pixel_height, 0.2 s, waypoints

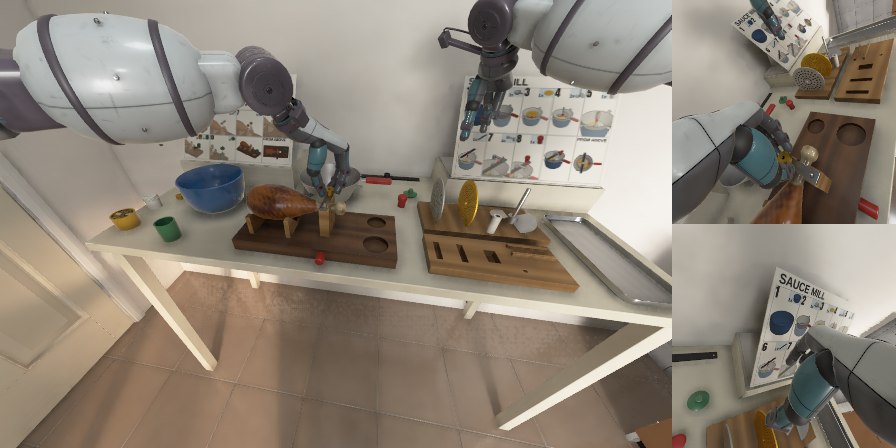R 369 151 624, 1 100 -1, 77 0 64, 59, tips 21 4 153, 21 112 155, 9 54 93. L -19 252 488, -1 100 1, -75 0 -66, 17, tips 22 -40 153, 34 -77 155, 8 -77 154. Base. Head 0 36. Camera 393, 0 59 80, 100 0 0

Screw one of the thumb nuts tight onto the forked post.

R475128242500500500499t500500500i500500500m500500499 L327186142499539499485t499491498i499506499m500506498 B500500500 E500500
